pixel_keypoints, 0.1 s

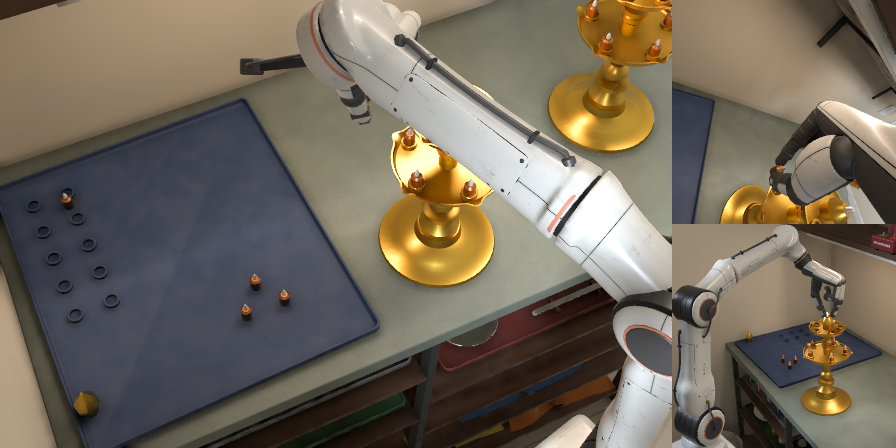R 35 -163 1200, 13 53 84, 7 -85 52, 3, tips 21 46 176, 23 78 179, 9 64 89, -14 60 80, -31 59 73. Base. Camera 1182, -1 -57 -82

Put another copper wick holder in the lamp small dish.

R546183471555294474557278472t501513497i502488495m500500500r500500500l501500500 B500500500
